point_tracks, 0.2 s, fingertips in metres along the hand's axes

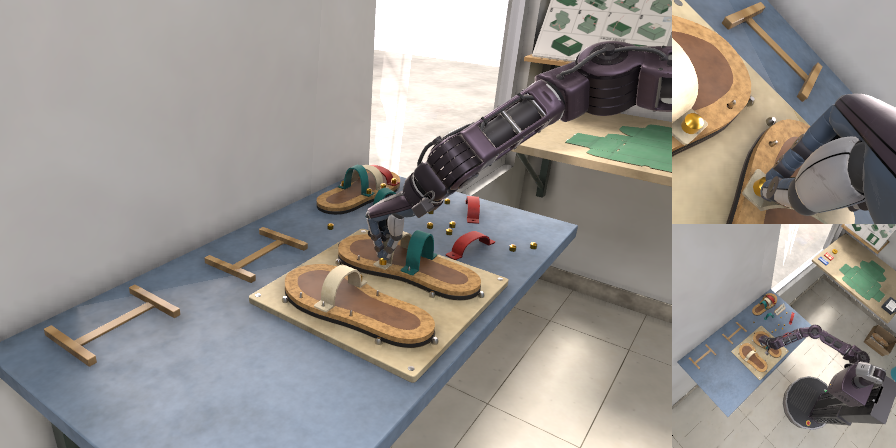R 78 46 957, -3 89 45, -83 -28 49, 0, tips 12 34 105, 14 43 106, 6 37 63, -8 34 55, -17 33 50. Base. Camera 513, 2 -90 -44
0: (387.8, 183.6, 0.903)
1: (387.8, 252.9, 0.952)
2: (377.2, 249.3, 0.962)
3 thumb: (0.012, 0.034, 0.105)
4 index: (0.014, 0.043, 0.106)
5 middle: (0.006, 0.037, 0.063)
6 ring: (-0.008, 0.034, 0.055)
7 little: (-0.017, 0.033, 0.050)
base: (0.000, 0.000, 0.000)

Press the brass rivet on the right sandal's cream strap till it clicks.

0: (387.6, 189.9, 0.907)
1: (387.7, 258.6, 0.957)
2: (377.2, 254.9, 0.966)
3 thumb: (0.016, 0.062, 0.091)
4 index: (0.020, 0.015, 0.090)
5 middle: (0.006, 0.037, 0.060)
6 ring: (-0.008, 0.034, 0.052)
7 little: (-0.017, 0.033, 0.048)
